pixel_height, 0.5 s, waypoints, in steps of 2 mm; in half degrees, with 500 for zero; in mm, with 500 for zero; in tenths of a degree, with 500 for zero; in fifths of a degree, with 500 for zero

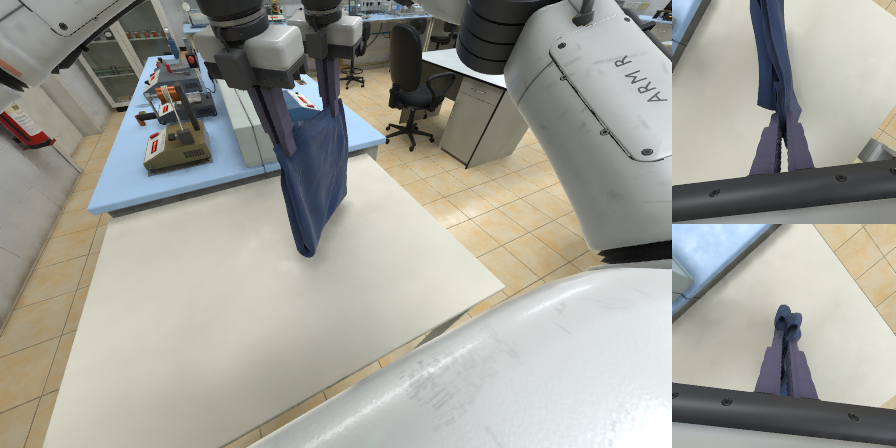R -12 212 556, 6 98 19, 92 2 -40, 7. L -91 204 371, 10 98 19, 91 -1 -41, 8. Base. Head -25 48. Camera 1332, 0 74 67, 100 0 0

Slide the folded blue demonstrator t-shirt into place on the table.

R288113559505553527497 L196136563506551530497 B500500500
